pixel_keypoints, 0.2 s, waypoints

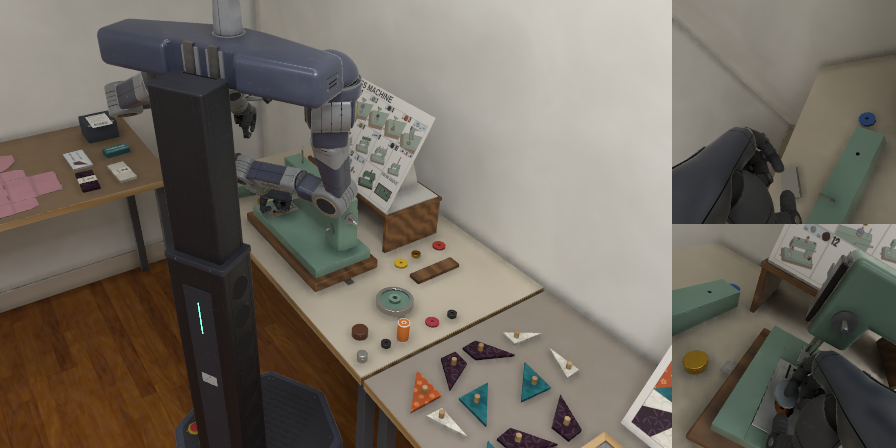R -190 -42 1918, -13 71 69, 84 -29 45, 10, tips 18 30 107, 17 65 108, 7 43 74, -10 40 66, -21 39 60. L -278 -288 2018, -1 83 56, -13 55 -82, 12, tips 17 -28 106, 18 -66 108, 6 -44 74, -10 -40 66, -22 -39 59. Base. Camera 1879, 1 -83 -56

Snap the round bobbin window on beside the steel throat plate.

R439436499431482498442477500t500500500i500500500m500500499r500501500l500500500 L411315500413369502415364498t500500500i500500500m500500500r500500500l500500500 B500500500
